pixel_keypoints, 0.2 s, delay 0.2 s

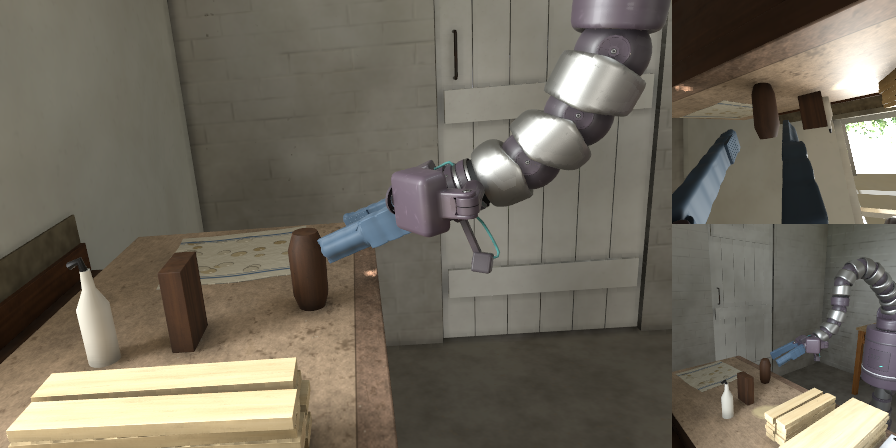R -4 30 767, -82 38 43, -32 31 -89, 76. Camera 367, -8 -95 -30

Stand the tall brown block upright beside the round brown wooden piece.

R550444482473464475449503444
